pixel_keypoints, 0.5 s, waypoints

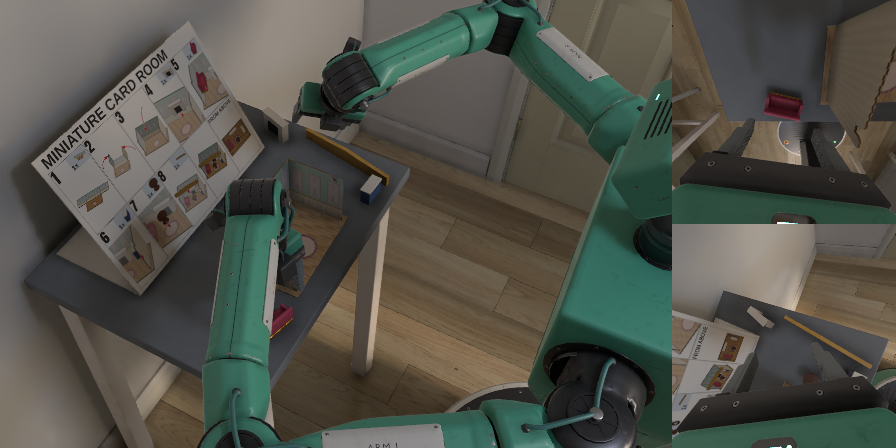R -30 -193 1401, -25 17 95, 96 12 24, 78. L -93 123 1213, 10 73 68, 65 -57 51, 84. Base. Camera 1103, 2 -63 -78

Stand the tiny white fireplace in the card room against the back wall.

R462254542439290549485326523 L406523524452579510404640512 B500500500
